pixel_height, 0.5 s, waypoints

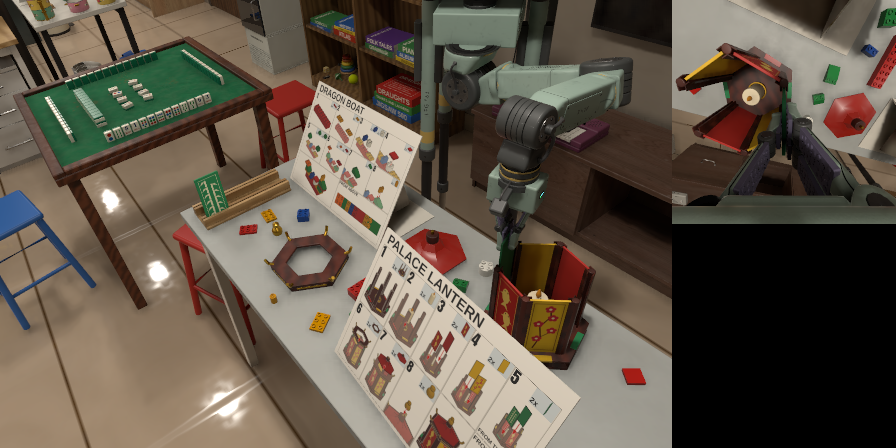R 246 671 697, 0 100 0, -79 0 62, 3. Base. Camera 891, -7 65 76, 99 11 0

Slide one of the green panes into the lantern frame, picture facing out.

R505259166500500500497 B500500500
